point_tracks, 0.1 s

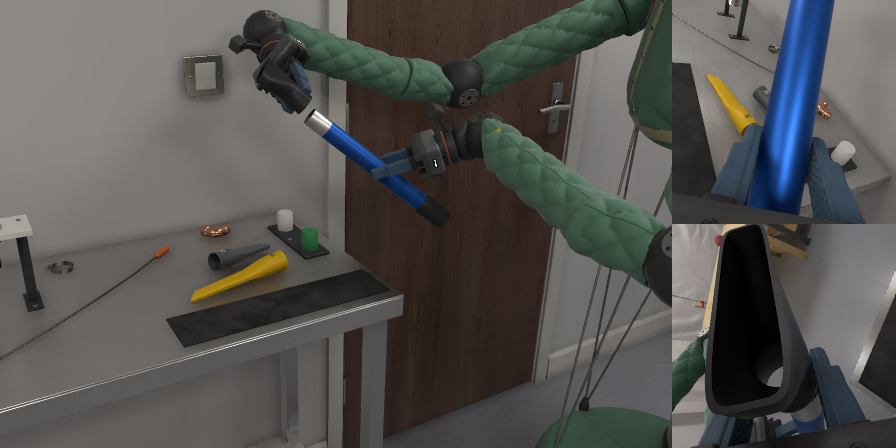R -73 -231 1231, 34 73 -59, -66 63 41, 39. L 80 -106 1290, -95 29 15, -1 -48 88, 34. Camera 604, 1 -92 -38
0: (276.3, 57.8, 1.302)
1: (305.4, 84.7, 1.219)
2: (284.8, 107.8, 1.243)
10: (437.5, 148.5, 1.272)
11: (375.8, 161.8, 1.314)
12: (377.5, 173.2, 1.266)

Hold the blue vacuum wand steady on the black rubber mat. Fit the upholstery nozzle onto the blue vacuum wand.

0: (277.9, 59.7, 1.303)
1: (300.7, 94.1, 1.227)
2: (293.7, 102.1, 1.236)
10: (439.6, 147.5, 1.274)
11: (378.2, 163.2, 1.301)
12: (378.7, 167.4, 1.283)
